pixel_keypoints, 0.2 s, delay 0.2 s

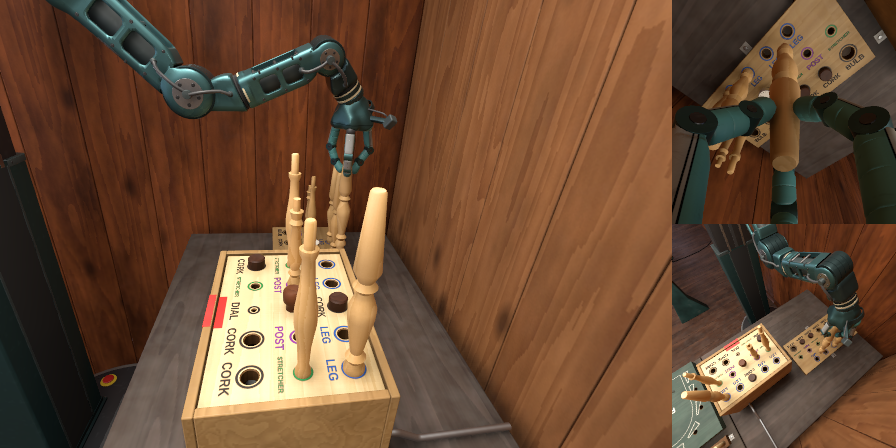R 27 -129 803, -8 89 45, -90 13 -41, 18, tips 0 -16 152, 15 8 151, -16 9 151. Base. Camera 557, 8 -90 -44

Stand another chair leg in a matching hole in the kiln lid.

R521284328520381340509381349t500518491i478488486m523487486
